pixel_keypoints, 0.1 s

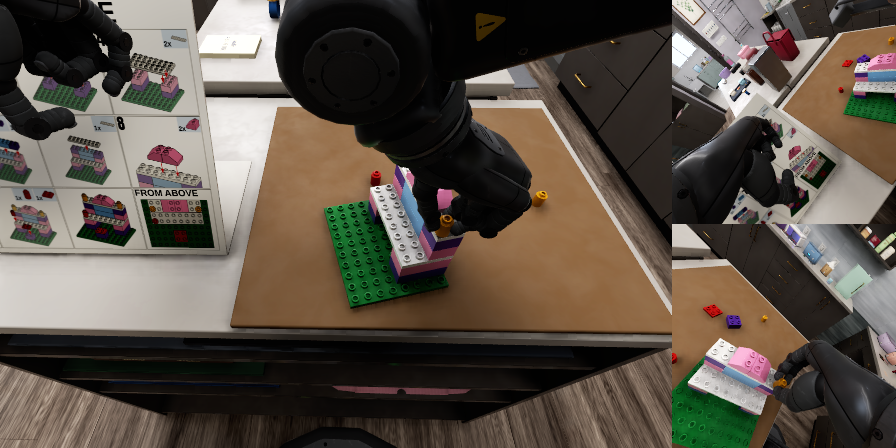R 111 -5 332, 0 60 80, 99 -13 9, 6, tips 15 36 124, 24 57 125, 6 59 125, -10 43 56, -22 42 51. L -209 -97 283, 1 60 80, -37 74 -56, 21, tips 16 -22 107, 17 -72 108, 7 -44 74, -10 -41 66, -21 -39 59. Base. Head 2 42. Camera 388, 0 -60 -80

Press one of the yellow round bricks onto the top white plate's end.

R648342504596494503615491501t500500501i500500501m500499500r500499500l501500500 L142102504240355498281312506t501500500i500500500m500500500r500500500l500500500 B500500500 E500500
